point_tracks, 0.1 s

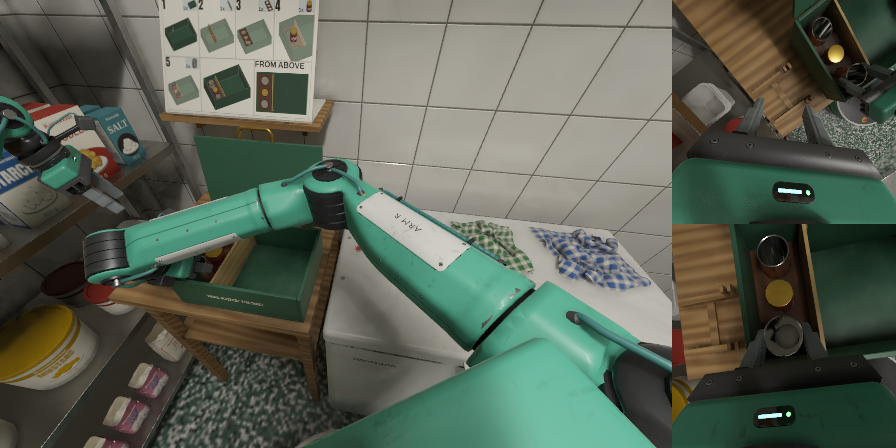R -338 103 604, 9 24 97, 99 12 -12, 49. L -508 -56 575, 28 55 78, 56 57 -60, 56. Base. Head -20 43. Camera 597, 0 -73 -69
0: (156.5, 260.9, 0.489)
1: (182.3, 263.8, 0.609)
2: (208.5, 267.7, 0.600)
10: (54.0, 159.5, 0.481)
11: (115.0, 207.6, 0.552)
12: (114.1, 190.7, 0.598)
base: (0.000, 0.000, 0.000)
head: (-0.352, 0.751)

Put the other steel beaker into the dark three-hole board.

0: (158.2, 262.9, 0.493)
1: (184.2, 265.4, 0.612)
2: (208.8, 269.2, 0.604)
10: (54.0, 159.5, 0.481)
11: (115.0, 207.6, 0.552)
12: (114.0, 190.7, 0.598)
